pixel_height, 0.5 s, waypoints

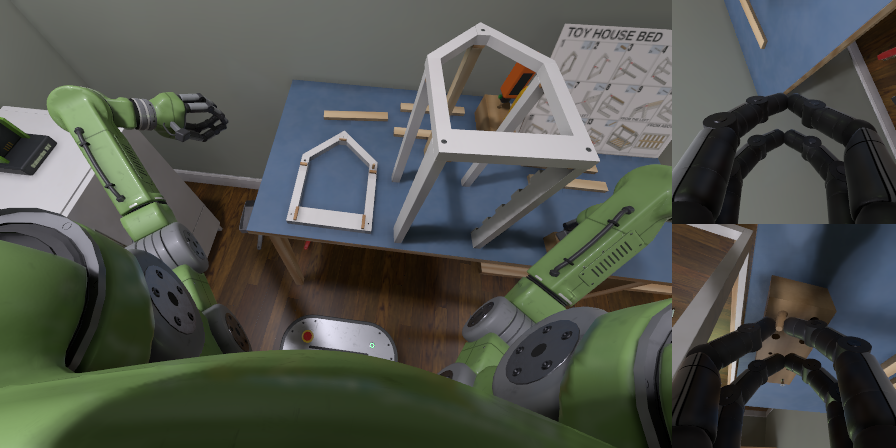R 560 572 227, 33 94 6, -18 0 98, 4, tips 19 -13 146, 18 7 146, -18 6 146, -18 -6 146. L -293 483 526, 60 57 56, -42 82 -39, 0, tips 18 9 146, 18 -4 147, -18 -6 146, -18 7 146. Base. Camera 635, 0 90 44, 100 0 0

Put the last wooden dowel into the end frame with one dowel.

R581242068500500500496t500504498i500496498m500495498r500504498 L217118152t500499499i500504498m500503499r500497498 B500500500
